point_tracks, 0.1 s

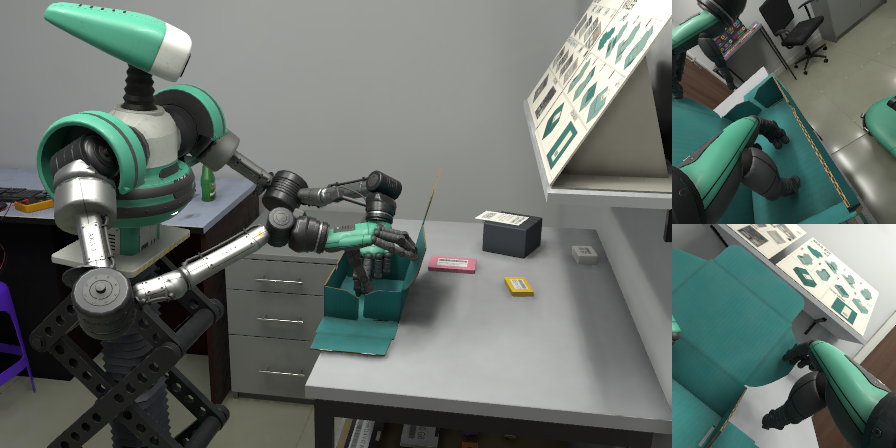R 101 84 1404, 63 74 23, 78 -60 -18, 87, tips 15 -4 125, 21 96 126, 4 99 125, -12 100 121, -28 98 106. L 63 131 1623, -3 95 31, 22 -30 93, 51, tips 15 -14 124, 24 -80 125, 6 -80 125, -10 -40 66, -21 -39 60. Base. Camera 636, -1 -95 -30
0: (348.8, 220.3, 1.377)
1: (366.4, 284.9, 1.414)
2: (411.7, 251.3, 1.394)
3: (0.015, -0.004, 0.125)
4: (0.021, 0.096, 0.126)
5: (0.004, 0.099, 0.125)
6: (-0.012, 0.100, 0.121)
7: (-0.028, 0.098, 0.106)
10: (366.6, 230.9, 1.586)
11: (367.3, 277.7, 1.656)
12: (361.4, 289.9, 1.590)
13: (0.015, -0.014, 0.124)
14: (0.024, -0.080, 0.125)
15: (0.006, -0.080, 0.125)
16: (-0.010, -0.040, 0.066)
17: (-0.021, -0.039, 0.060)
base: (0.000, 0.000, 0.000)

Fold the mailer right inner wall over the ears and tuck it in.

0: (349.0, 220.4, 1.377)
1: (366.0, 285.4, 1.414)
2: (412.3, 251.2, 1.394)
4: (0.021, 0.100, 0.125)
5: (0.004, 0.098, 0.125)
6: (-0.012, 0.100, 0.122)
7: (-0.028, 0.099, 0.105)
10: (366.9, 233.9, 1.588)
11: (367.2, 279.7, 1.661)
12: (361.1, 292.9, 1.592)
13: (0.015, -0.013, 0.124)
15: (0.006, -0.085, 0.127)
